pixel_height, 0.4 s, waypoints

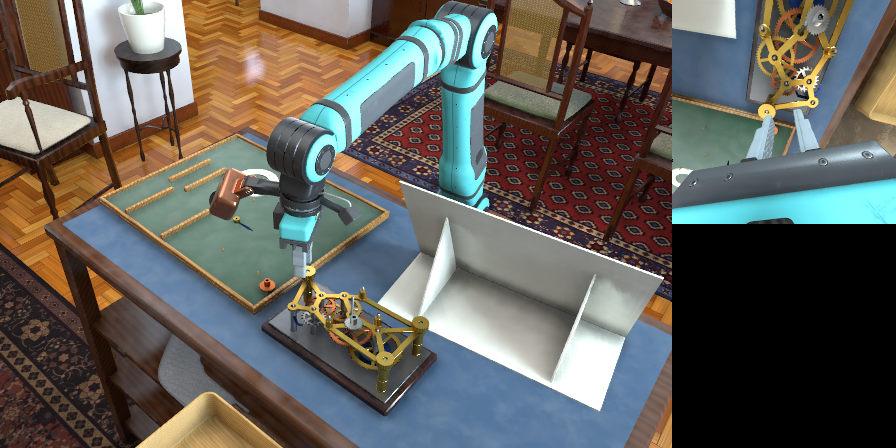R -35 681 768, 1 100 0, -20 0 -98, 28. Base. Camera 820, 2 61 79, 100 -3 0

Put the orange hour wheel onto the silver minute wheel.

R266266065499440501500 B500500500
